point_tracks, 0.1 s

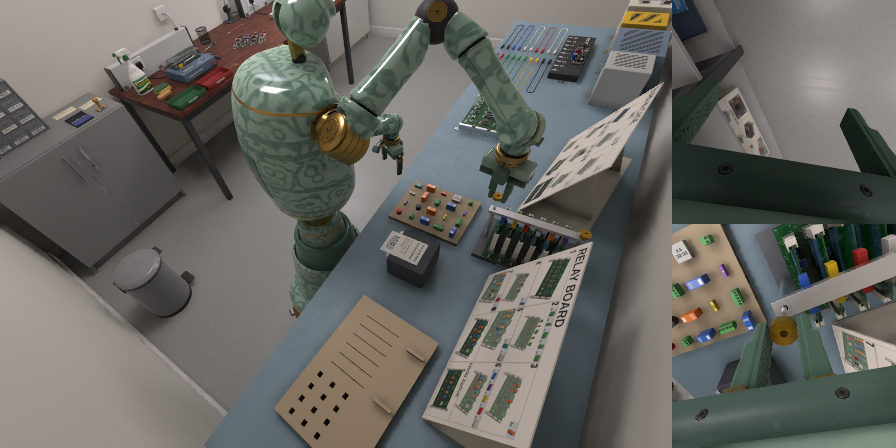R 423 -75 872, 15 63 77, 72 47 -52, 24. L 243 -259 1457, 15 63 77, -42 -66 62, 110. Base. Camera 1697, -15 -62 -77
0: (509.0, 158.5, 0.780)
1: (489.4, 190.7, 0.883)
2: (505.6, 197.7, 0.861)
10: (390.3, 140.9, 1.365)
11: (383.3, 155.4, 1.497)
12: (399.0, 171.8, 1.416)
base: (0.000, 0.000, 0.000)

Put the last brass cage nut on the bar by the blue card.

0: (508.4, 159.8, 0.783)
1: (493.6, 193.7, 0.879)
2: (501.0, 196.9, 0.869)
10: (390.4, 140.9, 1.365)
11: (383.4, 155.4, 1.497)
12: (399.1, 171.8, 1.417)
